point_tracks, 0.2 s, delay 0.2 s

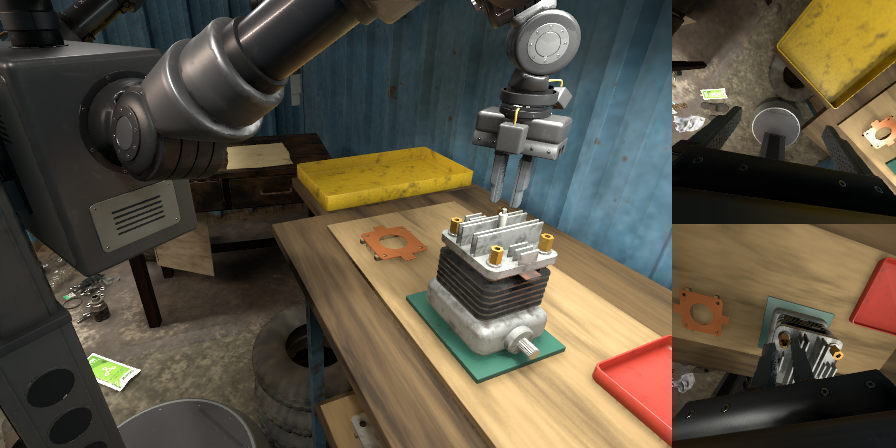R 253 -42 582, 0 88 48, 76 31 -57, 19. L -147 -321 991, 0 88 48, 80 29 -53, 110. Camera 1297, 0 -88 -48
0: (523.1, 113.4, 0.525)
1: (492.0, 191.5, 0.594)
2: (518.4, 198.5, 0.571)
10: (273.4, 44.8, 0.934)
11: (296.1, 99.7, 0.957)
12: (259.3, 93.7, 1.026)

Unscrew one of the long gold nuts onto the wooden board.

0: (522.5, 117.3, 0.527)
1: (498.6, 192.8, 0.601)
2: (510.5, 203.8, 0.567)
